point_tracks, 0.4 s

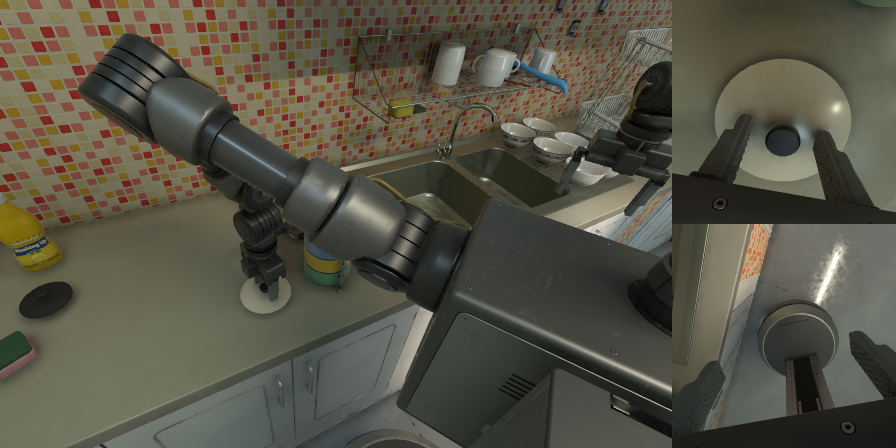R 503 -52 645, -7 75 66, 86 38 -34, 110. L -167 150 793, -7 75 66, 67 53 -53, 55. Base. Camera 678, 7 -75 -66
0: (635.1, 140.2, 0.566)
1: (557.5, 185.0, 0.668)
2: (632.9, 208.7, 0.623)
10: (260.8, 251.1, 0.714)
11: (273.9, 295.9, 0.774)
12: (256.4, 276.3, 0.813)
base: (0.000, 0.000, 0.000)

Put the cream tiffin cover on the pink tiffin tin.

0: (635.0, 140.2, 0.566)
1: (557.5, 185.0, 0.668)
2: (632.8, 208.7, 0.623)
10: (260.4, 251.5, 0.714)
11: (268.5, 290.7, 0.784)
12: (260.5, 281.6, 0.802)
